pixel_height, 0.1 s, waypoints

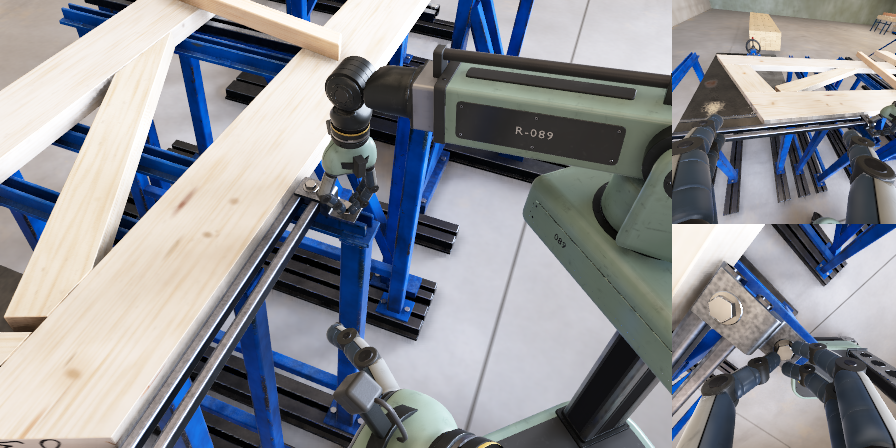R 29 724 718, 0 100 1, 91 -1 41, 6, tips 0 -13 144, 12 16 147, -12 4 143. L -33 437 210, -70 48 53, 58 -5 81, 126, tips 0 75 145, 12 -74 147, -12 -74 147. Camera 782, 1 73 68, 100 -1 0

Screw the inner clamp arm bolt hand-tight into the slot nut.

R347204057499483500494t500502499i500496499m500501499 L285405346
